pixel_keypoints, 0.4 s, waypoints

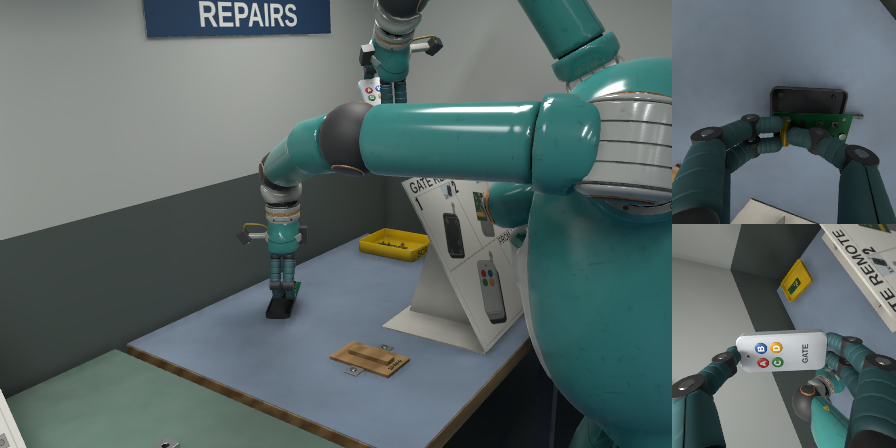R 73 -210 1062, -8 46 88, 28 86 -42, 89, tips 0 -55 146, 12 51 146, -12 51 146. L -90 131 1154, 2 95 30, 7 -31 95, 3, tips 0 11 129, 12 -9 130, -12 -9 130. Base. Camera 486, -3 -96 -28

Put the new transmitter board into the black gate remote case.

R553239500533282497550347503t500539496i500470497m500470497 L445517501449606500448611504t500489493i500510495m500510495 B500500500
